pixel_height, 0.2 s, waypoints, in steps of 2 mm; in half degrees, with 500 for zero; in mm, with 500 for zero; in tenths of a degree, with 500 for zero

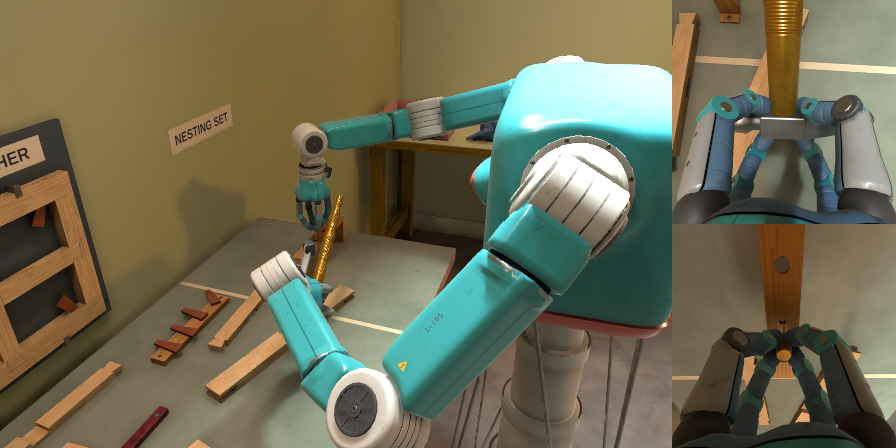R -73 582 1150, 0 100 -1, 37 -1 -93, 5, tips 0 -10 122, 10 0 123, 0 8 122, -8 0 123. L -71 601 839, 15 73 67, 86 -44 28, 28, tips 0 21 122, 21 0 121, 0 -21 121, -21 0 121. Base. Camera 1482, -2 45 89, 100 4 0

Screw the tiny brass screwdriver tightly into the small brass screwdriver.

R317212468491483505495t500518488i471500478m500473478r529500476 L310305441501500500485t502472482i461508467m510530480r531510479 B500500500
